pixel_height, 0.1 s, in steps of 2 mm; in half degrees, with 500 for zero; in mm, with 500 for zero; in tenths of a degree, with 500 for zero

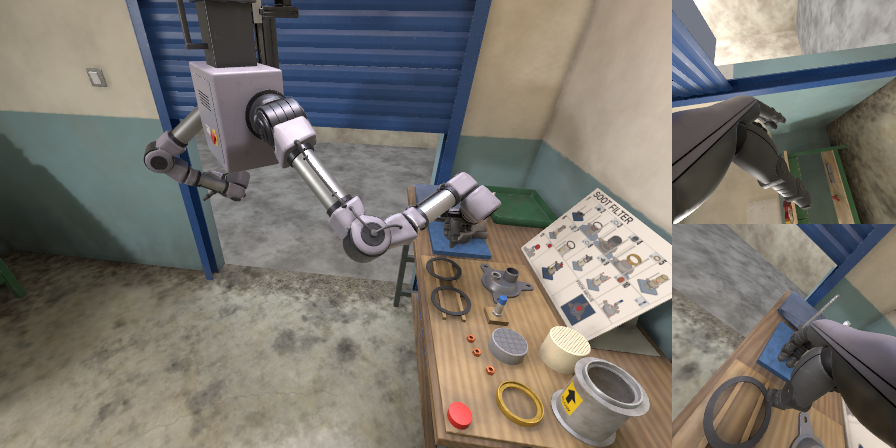R 374 567 801, 1 100 6, 14 -6 99, 43, tips 15 17 124, 23 76 126, 5 75 125, -11 40 66, -27 37 59. L -596 654 1275, -84 49 -21, 33 16 -93, 96, tips 15 12 123, 26 -105 124, 5 -106 125, -16 -106 122, -40 -102 103. Base. Camera 1543, 1 54 84, 100 -1 0

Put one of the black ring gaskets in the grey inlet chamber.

R453244478500500500486t500509500i499494500m500495500r500500500l500500500 L204190445500500500500t500500500 B500500500
